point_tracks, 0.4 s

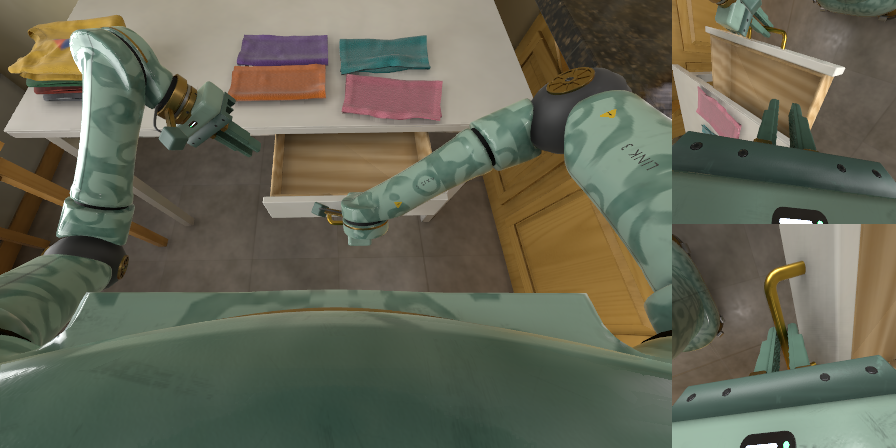R 48 -5 636, -1 5 100, -2 -100 5, 12. L -169 -151 493, 58 30 76, -82 23 53, 15. Base. Head 0 69. Camera 1291, 0 -36 -93
0: (358.8, 217.6, 0.516)
1: (354.2, 227.5, 0.635)
2: (353.9, 214.9, 0.636)
10: (186.5, 106.5, 0.401)
11: (243.6, 149.8, 0.502)
12: (254.9, 142.8, 0.483)
base: (0.000, 0.000, 0.000)
head: (0.002, 1.200)

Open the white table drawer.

0: (359.4, 222.9, 0.510)
1: (354.4, 230.9, 0.629)
2: (354.2, 222.9, 0.630)
10: (186.4, 106.6, 0.401)
11: (243.6, 149.9, 0.501)
12: (254.9, 142.9, 0.483)
